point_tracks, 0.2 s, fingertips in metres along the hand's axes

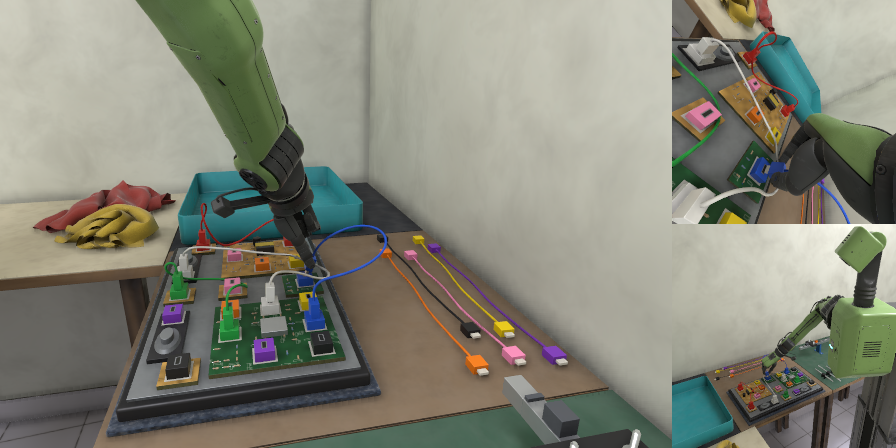R -45 50 717, 36 84 40, -20 -35 92, 7, tips 17 30 124, 15 61 126, 7 45 63, -10 43 56. Base. Camera 359, -1 -95 -32
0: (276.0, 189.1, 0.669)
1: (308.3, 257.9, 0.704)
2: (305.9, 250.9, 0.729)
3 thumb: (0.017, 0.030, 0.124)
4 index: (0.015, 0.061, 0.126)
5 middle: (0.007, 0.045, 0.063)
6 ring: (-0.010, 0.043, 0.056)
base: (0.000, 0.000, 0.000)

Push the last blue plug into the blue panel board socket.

0: (275.1, 190.8, 0.669)
1: (307.6, 258.2, 0.708)
2: (305.8, 253.1, 0.726)
3 thumb: (0.017, 0.039, 0.122)
4 index: (0.017, 0.052, 0.123)
6 ring: (-0.010, 0.042, 0.056)
